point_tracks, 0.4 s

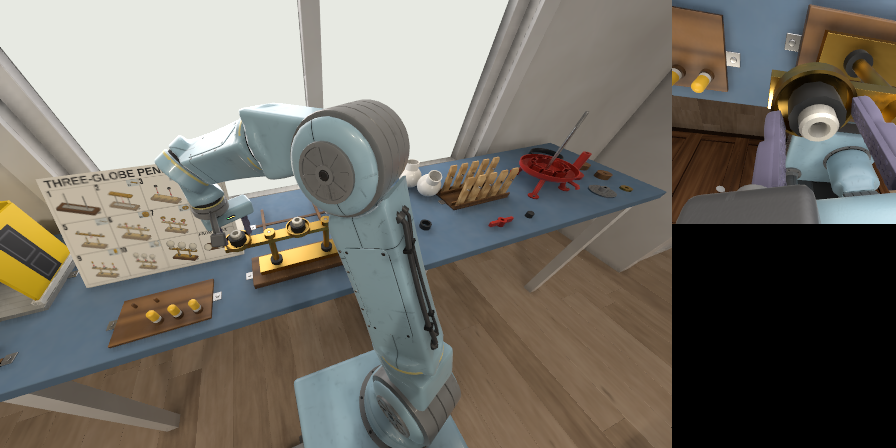R -260 35 538, 0 73 69, 77 -44 47, 48. Base. Camera 1429, 0 -72 -69
0: (205.6, 197.3, 0.455)
1: (210.8, 244.9, 0.522)
2: (239.1, 231.4, 0.553)
base: (0.000, 0.000, 0.000)

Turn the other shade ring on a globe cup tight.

0: (212.1, 199.7, 0.450)
1: (224.9, 251.7, 0.508)
2: (236.8, 230.2, 0.557)
